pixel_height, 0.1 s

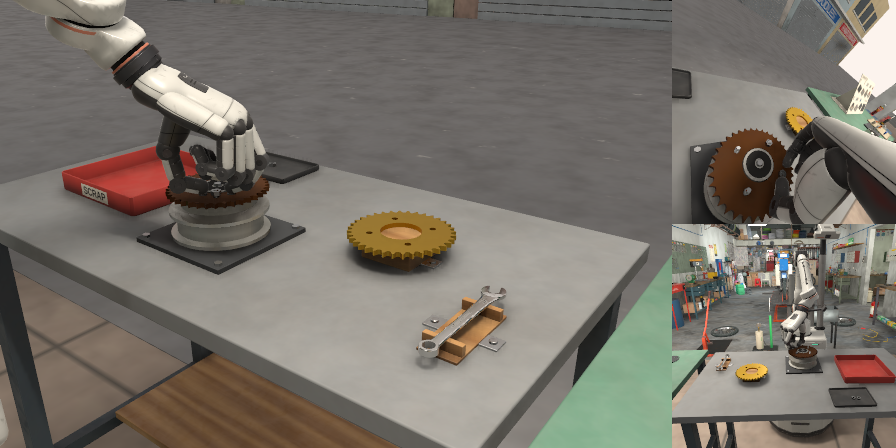R -171 326 870, 0 100 2, 100 0 5, 8, tips 24 46 154, 25 88 156, 9 61 105, -14 57 93, -30 55 85. Base. Camera 409, -1 39 92, 100 1 0

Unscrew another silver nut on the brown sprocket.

R215196083499545500499t500500500i500500500m500500500r500500500l500500500 B500500500
